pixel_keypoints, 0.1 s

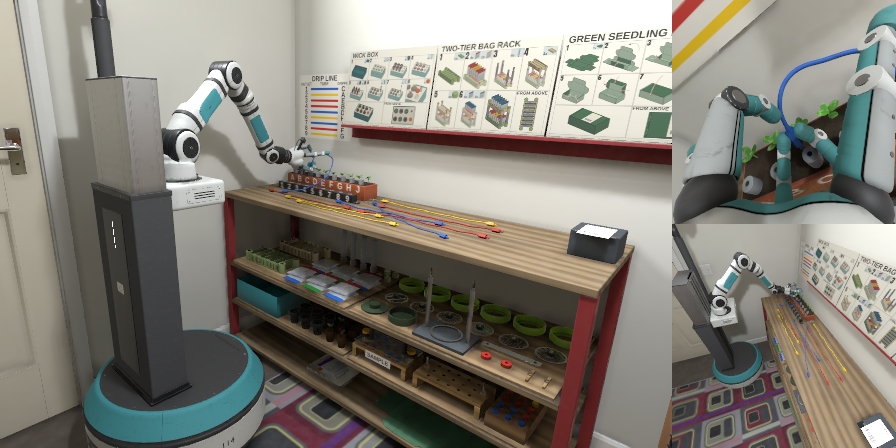R -107 -304 2040, 73 1 68, -10 99 10, 23, tips 0 -19 133, 110 -36 132, 12 16 133, -12 16 133, -113 -37 129. Base. Camera 1173, 2 -96 -27

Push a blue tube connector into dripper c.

R457397498476400500475408498t500501500i504499496m478493483r520498491l500500500 B500500500
